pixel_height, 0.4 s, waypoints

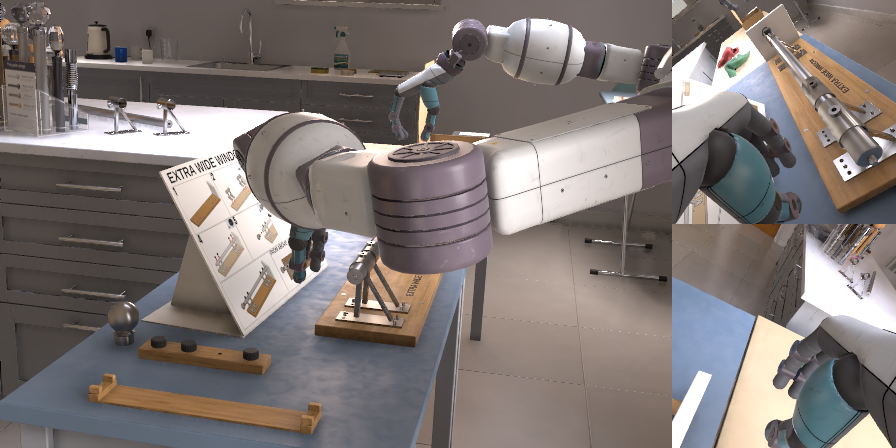R 195 301 2014, 0 100 0, -91 0 42, 36, tips 21 29 153, 34 86 155, 9 86 155. L -39 428 1343, 1 100 8, -24 8 -97, 29, tips 21 -33 153, 34 -82 155, 9 -83 154. Base. Camera 533, 1 26 97, 100 -3 0

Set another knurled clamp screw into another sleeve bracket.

R412131233500500500499t500501500i500500500m500500500 L255322058499500500499t500501500i500500500m500500500 B500500500
